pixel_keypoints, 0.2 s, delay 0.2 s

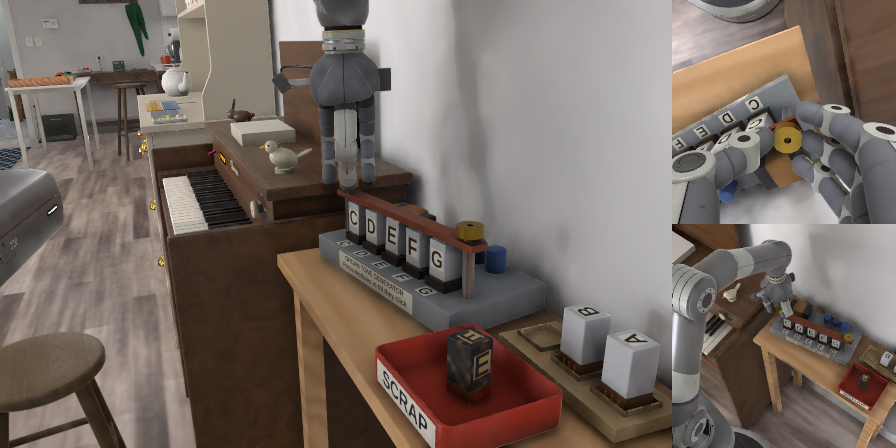R 18 -75 846, 4 95 31, 4 -32 95, 25, tips 0 -22 174, 30 20 177, 0 26 178, -30 20 177. Camera 1130, -4 -95 -32

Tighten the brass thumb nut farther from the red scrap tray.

R508302499511428509511421490t500519492i500489496m500483495r500489497
